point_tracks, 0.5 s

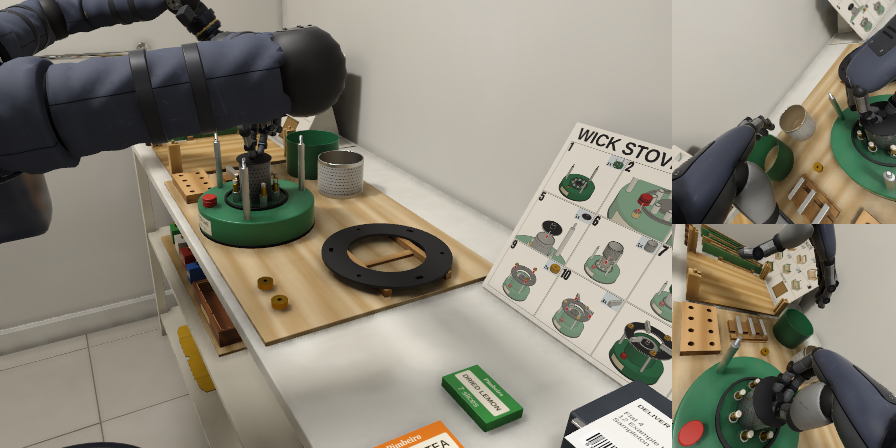R -156 -141 1016, -2 88 48, 26 -46 85, 6, tips 14 36 125, 24 58 125, 6 55 126, -10 42 58, -21 41 53. L -204 -272 1136, -1 90 44, -99 4 -11, 96, tips 15 35 108, 21 -129 108, 4 -129 110, -12 -128 107, -30 -122 87. Base. Camera 479, 2 -90 -43
0: (249.5, 86.1, 0.958)
1: (250.4, 151.3, 1.005)
2: (255.7, 146.7, 1.027)
3: (0.014, 0.036, 0.125)
4: (0.024, 0.058, 0.125)
5: (0.006, 0.055, 0.126)
6: (-0.010, 0.042, 0.058)
7: (-0.021, 0.041, 0.053)
10: (235.7, 36.3, 1.084)
11: (211.8, 95.7, 1.130)
12: (266.8, 95.2, 1.142)
13: (0.015, 0.035, 0.108)
14: (0.021, -0.129, 0.108)
15: (0.004, -0.129, 0.110)
16: (-0.012, -0.128, 0.107)
17: (-0.030, -0.122, 0.087)
base: (0.000, 0.000, 0.000)

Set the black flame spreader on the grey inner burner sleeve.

0: (249.5, 84.7, 0.957)
1: (249.4, 151.0, 1.000)
2: (256.8, 144.5, 1.030)
3: (0.014, 0.030, 0.125)
4: (0.024, 0.064, 0.126)
5: (0.006, 0.061, 0.126)
10: (235.8, 36.3, 1.084)
11: (211.9, 95.7, 1.130)
12: (266.9, 95.2, 1.142)
13: (0.015, 0.026, 0.115)
14: (0.021, -0.117, 0.117)
15: (0.004, -0.116, 0.120)
16: (-0.012, -0.116, 0.117)
17: (-0.029, -0.113, 0.096)
